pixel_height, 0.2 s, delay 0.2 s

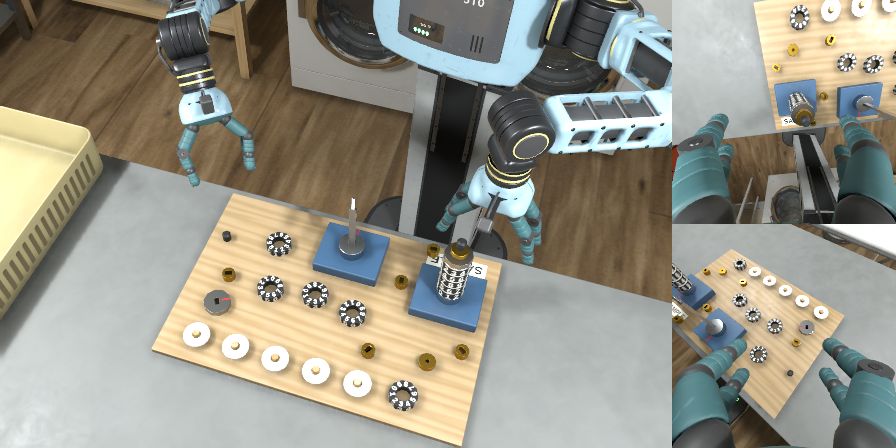R -189 899 773, 23 76 -61, -94 0 -35, 78, tips 19 -46 131, 19 48 131, -19 48 131, -19 -48 131. L 228 848 609, 0 100 0, -90 0 44, 112, tips 19 66 131, 19 -66 131, -19 -66 131, -19 66 131. Camera 1111, 0 81 59, 100 0 0

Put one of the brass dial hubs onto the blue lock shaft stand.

R224232123500500501484t500507500i500490500m500490500r500510500 L488230264
